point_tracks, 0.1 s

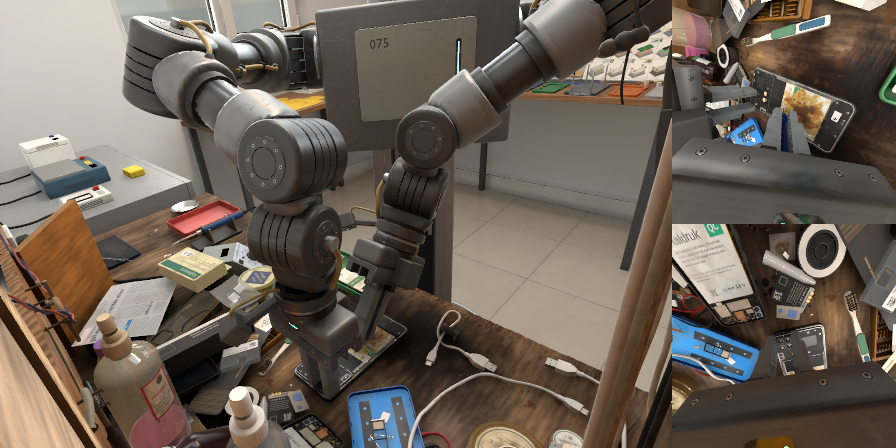R -16 195 501, 12 88 47, -69 -27 68, 20. L 38 146 554, -35 94 2, 64 22 74, 8. Base. Camera 425, -11 -88 -47
0: (307.7, 303.8, 0.445)
1: (332.9, 387.7, 0.487)
2: (311.8, 370.8, 0.514)
10: (392.7, 247.5, 0.551)
11: (368.2, 329.1, 0.564)
12: (356.1, 328.6, 0.544)
base: (0.000, 0.000, 0.000)

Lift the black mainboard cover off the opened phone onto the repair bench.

0: (307.6, 305.7, 0.444)
1: (331.6, 388.4, 0.488)
2: (312.9, 373.4, 0.512)
10: (392.5, 251.9, 0.552)
11: (367.6, 332.9, 0.565)
12: (359.0, 333.1, 0.550)
